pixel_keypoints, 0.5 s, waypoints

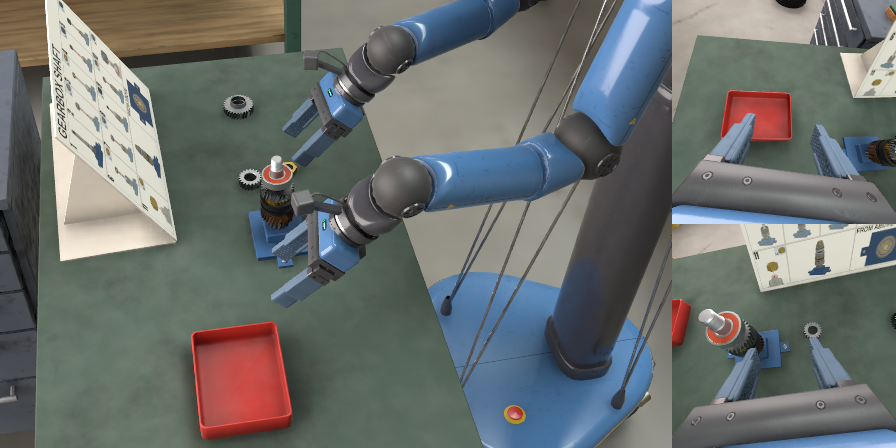R -64 -135 1538, -67 62 41, -25 -70 66, 65. L -71 69 1270, -69 52 51, -3 -72 69, 74. Base. Camera 1155, 3 -69 -72

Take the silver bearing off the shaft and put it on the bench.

R510323450467426450454374451 L508506500 B500500500
